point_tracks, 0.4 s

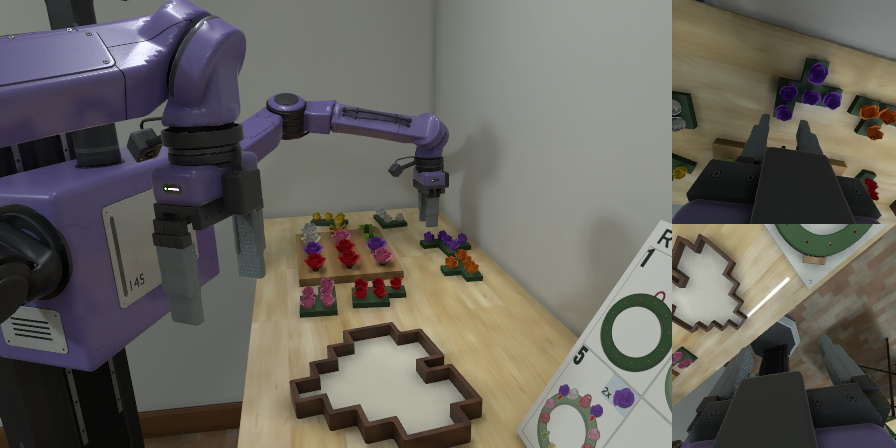R -110 59 489, 5 95 31, -40 30 -87, 94. L 226 -12 1242, 5 95 30, 16 29 -94, 40. Base. Camera 1208, -5 -95 -30
0: (205.7, 161.5, 0.452)
1: (252.8, 262.8, 0.539)
2: (182.2, 311.0, 0.440)
10: (427.6, 169.7, 1.206)
11: (431.5, 221.4, 1.214)
12: (423.4, 214.6, 1.270)
base: (0.000, 0.000, 0.000)

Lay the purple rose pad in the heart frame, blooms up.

0: (205.4, 161.3, 0.452)
1: (252.7, 262.7, 0.538)
2: (182.0, 310.9, 0.439)
10: (427.7, 172.4, 1.211)
11: (431.7, 223.9, 1.219)
12: (423.6, 216.9, 1.275)
